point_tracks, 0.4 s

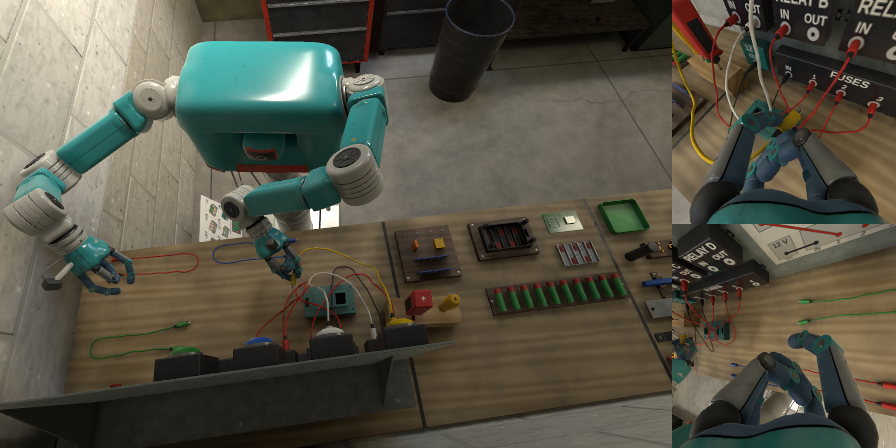R -472 134 762, 41 73 55, -56 -28 78, 0, tips 0 22 80, 15 0 123, 0 -7 98, -15 0 123. L -105 125 846, 54 81 21, -36 45 -81, 0, tips 0 -22 80, 11 0 123, 0 8 98, -12 0 123. Base. Camera 1860, 1 -42 -91
0: (76.5, 246.0, 0.695)
1: (121.4, 285.5, 0.754)
2: (120.7, 281.8, 0.769)
3: (0.000, 0.022, 0.080)
4: (0.015, 0.000, 0.123)
5: (0.000, -0.007, 0.098)
6: (-0.015, 0.000, 0.123)
10: (263.7, 234.6, 0.821)
11: (290.4, 276.5, 0.838)
12: (294.2, 271.8, 0.854)
13: (0.000, -0.022, 0.080)
14: (0.011, 0.000, 0.123)
15: (0.000, 0.008, 0.098)
16: (-0.012, 0.000, 0.123)
base: (0.000, 0.000, 0.000)

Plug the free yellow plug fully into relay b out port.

0: (76.7, 246.0, 0.696)
1: (121.6, 285.5, 0.754)
2: (120.8, 281.8, 0.770)
3: (0.000, 0.024, 0.085)
5: (0.000, -0.017, 0.087)
10: (262.9, 256.5, 0.800)
11: (300.0, 291.5, 0.817)
12: (302.5, 285.9, 0.834)
13: (0.000, -0.023, 0.085)
14: (-0.003, 0.000, 0.116)
15: (0.000, 0.016, 0.087)
16: (0.001, 0.000, 0.116)
